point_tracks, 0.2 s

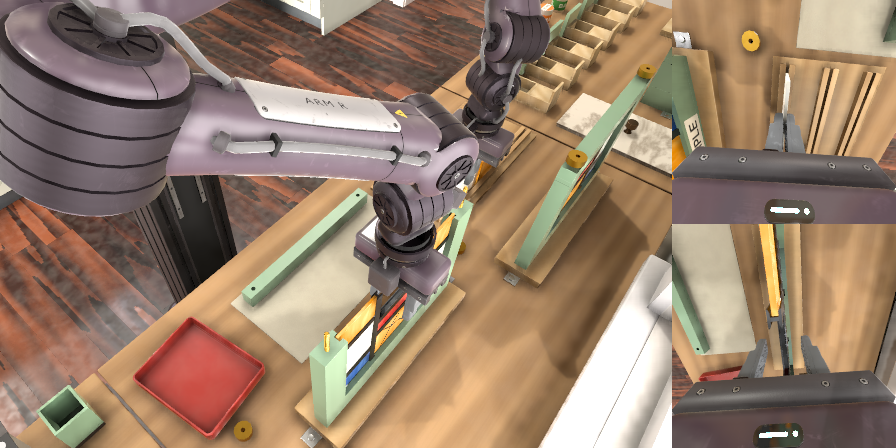R 78 102 683, -1 63 78, 76 51 -41, 44. L 247 -91 948, 0 63 78, -76 -50 41, 3. Base. Camera 766, 0 -63 -77
0: (402.0, 245.5, 0.590)
1: (373.7, 284.6, 0.696)
2: (411.6, 311.6, 0.670)
10: (479.3, 125.4, 0.855)
11: (459.9, 172.2, 0.953)
12: (470.4, 177.7, 0.944)
base: (0.000, 0.000, 0.000)

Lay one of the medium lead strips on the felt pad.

0: (402.0, 245.3, 0.590)
1: (385.1, 292.7, 0.688)
2: (399.5, 302.9, 0.678)
10: (479.3, 125.3, 0.855)
11: (460.6, 172.4, 0.952)
12: (469.7, 177.3, 0.944)
